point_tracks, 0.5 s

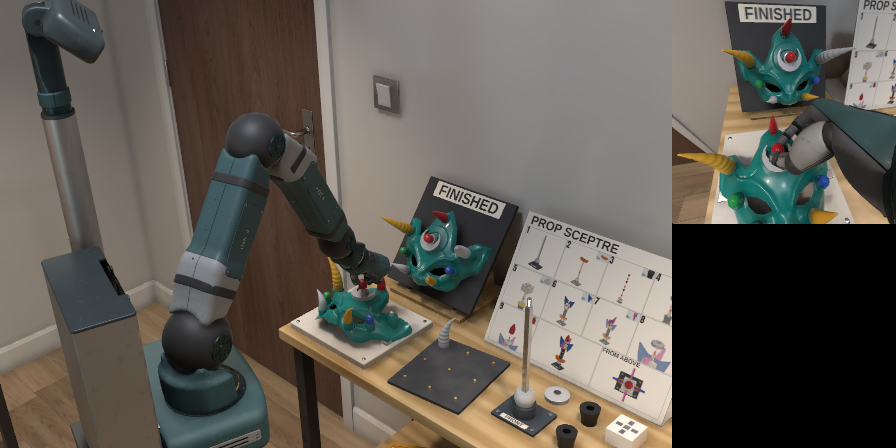R 62 127 1948, -23 51 83, 97 3 25, 6, tips 15 32 124, 15 61 125, 6 45 63. Base. Camera 1906, -6 -89 -46
0: (376.9, 254.1, 1.848)
1: (357.0, 279.9, 1.944)
2: (368.2, 280.0, 1.951)
3: (0.015, 0.032, 0.124)
4: (0.015, 0.061, 0.125)
5: (0.006, 0.045, 0.063)
base: (0.000, 0.000, 0.000)

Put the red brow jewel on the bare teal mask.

0: (377.8, 248.8, 1.862)
1: (358.4, 281.8, 1.947)
2: (366.7, 281.4, 1.954)
3: (0.016, 0.039, 0.122)
4: (0.017, 0.055, 0.123)
5: (0.006, 0.044, 0.063)
